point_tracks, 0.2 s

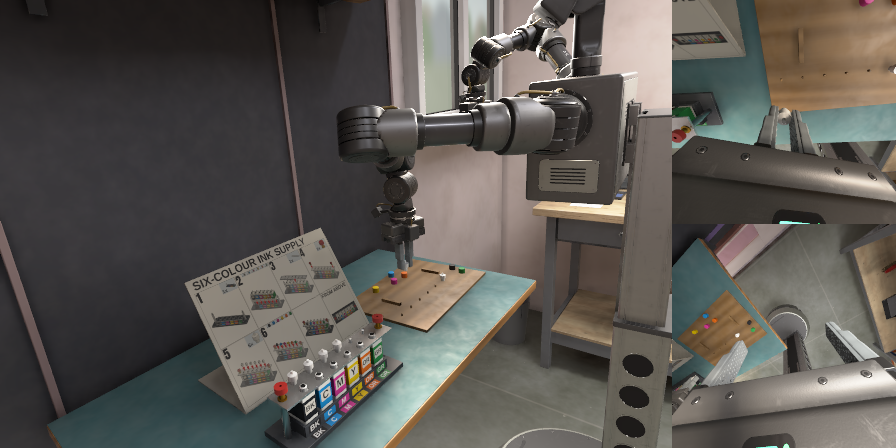R 496 -308 1487, 10 95 29, 89 -22 41, 110. L 185 106 1126, 10 95 29, 84 -23 49, 17. Base. Camera 606, -10 -95 -28
0: (474.6, 100.9, 1.453)
1: (460.8, 138.5, 1.460)
2: (488.3, 133.6, 1.514)
10: (401.5, 219.6, 1.092)
11: (409.2, 260.4, 1.135)
12: (398.6, 264.2, 1.117)
base: (0.000, 0.000, 0.000)

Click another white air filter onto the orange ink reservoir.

0: (474.7, 101.0, 1.453)
1: (460.9, 138.5, 1.461)
2: (488.4, 133.6, 1.514)
10: (389.6, 227.7, 1.037)
11: (396.5, 270.6, 1.079)
12: (388.5, 274.0, 1.064)
